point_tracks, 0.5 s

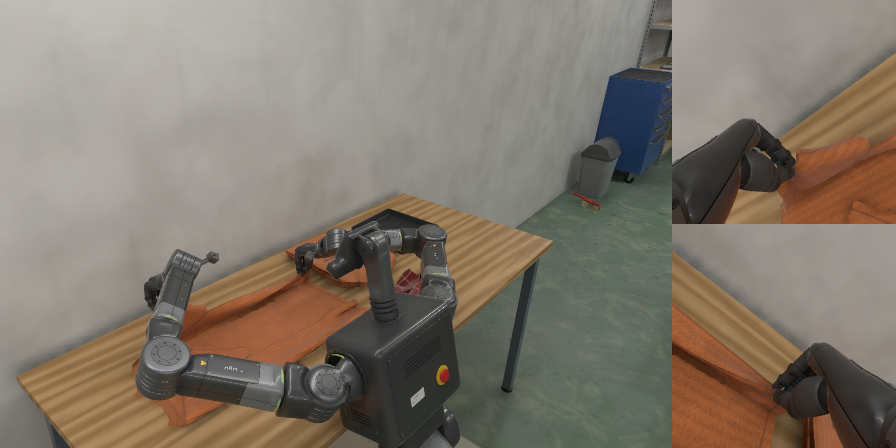R -119 163 1820, -20 80 57, -72 -51 47, 0, tips 15 40 124, 22 51 126, 4 50 125, -12 47 122, -28 49 110. L -460 222 1448, -11 86 50, 73 41 -54, 0, tips 15 -40 125, 22 -52 126, 6 -52 126, -12 -48 122, -28 -49 109. Base. Camera 992, 2 -90 -43
0: (306.3, 243.2, 1.752)
1: (302.6, 271.9, 1.815)
2: (298.6, 268.7, 1.825)
3: (0.015, 0.040, 0.124)
4: (0.022, 0.051, 0.126)
5: (0.004, 0.050, 0.125)
6: (-0.012, 0.047, 0.122)
7: (-0.028, 0.049, 0.110)
10: (165.5, 268.5, 1.388)
11: (169.7, 305.8, 1.443)
12: (165.6, 302.2, 1.453)
13: (0.015, -0.040, 0.125)
14: (0.022, -0.052, 0.126)
15: (0.006, -0.052, 0.126)
16: (-0.012, -0.048, 0.122)
17: (-0.028, -0.049, 0.109)
base: (0.000, 0.000, 0.000)

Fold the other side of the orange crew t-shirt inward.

0: (307.8, 243.8, 1.747)
1: (303.3, 272.0, 1.813)
2: (299.4, 268.7, 1.822)
3: (0.021, 0.078, 0.102)
4: (0.018, 0.027, 0.114)
5: (0.005, 0.041, 0.119)
6: (-0.012, 0.047, 0.121)
10: (168.2, 269.0, 1.377)
11: (172.2, 306.5, 1.432)
12: (168.1, 302.9, 1.443)
13: (0.021, -0.081, 0.101)
14: (0.018, -0.028, 0.114)
15: (0.005, -0.040, 0.119)
16: (-0.012, -0.047, 0.122)
